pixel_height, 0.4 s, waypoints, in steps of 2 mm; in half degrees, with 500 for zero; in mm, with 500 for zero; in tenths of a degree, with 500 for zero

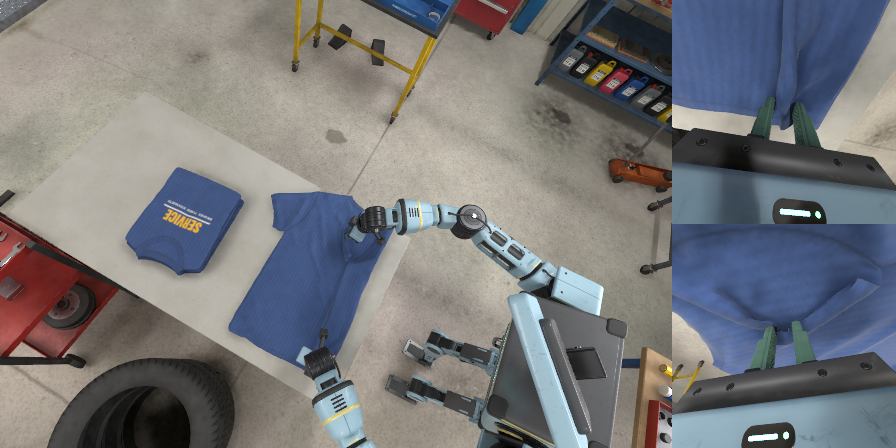R 243 1193 466, -22 97 11, -47 0 -88, 23. L 106 1194 0, -1 100 2, 89 1 -46, 26. Base. Camera 2043, 14 91 38, 99 -15 0

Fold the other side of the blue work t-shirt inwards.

R345227434508500515507 L303356431500500500504 B500500500
